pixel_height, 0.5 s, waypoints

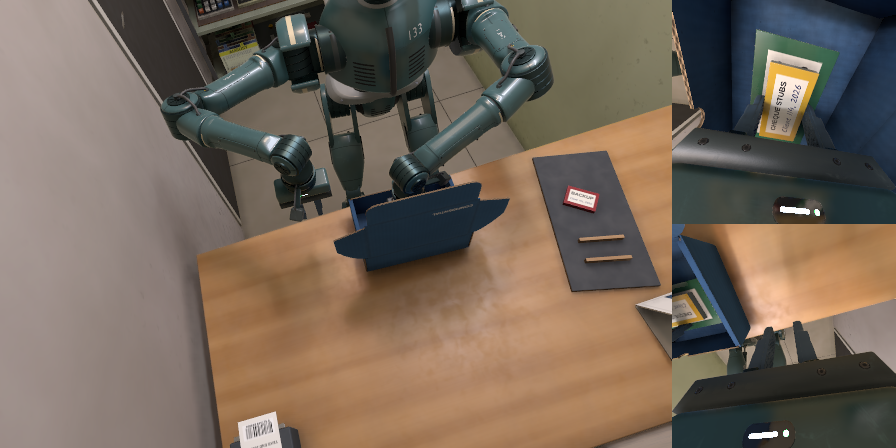R -168 850 507, 0 100 0, -98 0 -21, 26. L 51 939 508, 0 100 0, 20 0 -98, 52. Base. Camera 971, -11 87 48, 99 13 0

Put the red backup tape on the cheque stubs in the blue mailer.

R310210122 L407223033500500500514 B500500500
